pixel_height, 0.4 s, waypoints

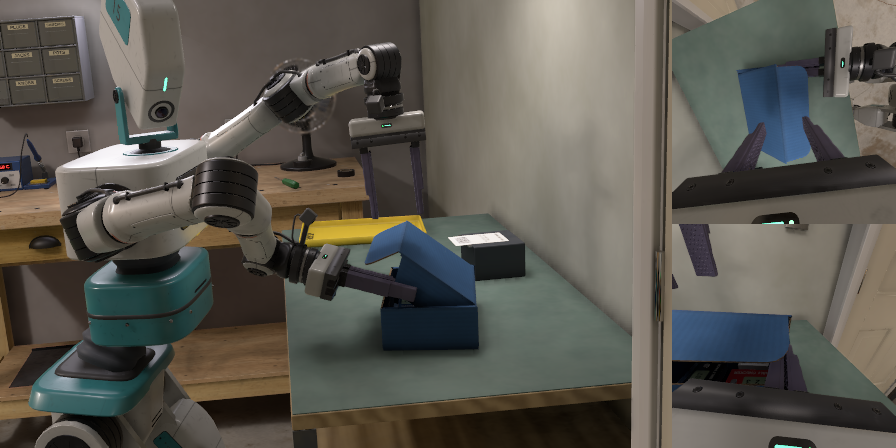R 93 450 1401, 95 27 -17, -20 8 -98, 2. L 86 330 1509, 7 100 -2, -99 7 8, 68. Base. Camera 548, -2 23 97, 100 7 0

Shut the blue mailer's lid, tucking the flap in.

R408291098500500501502 L398234176502506502500 B500500500
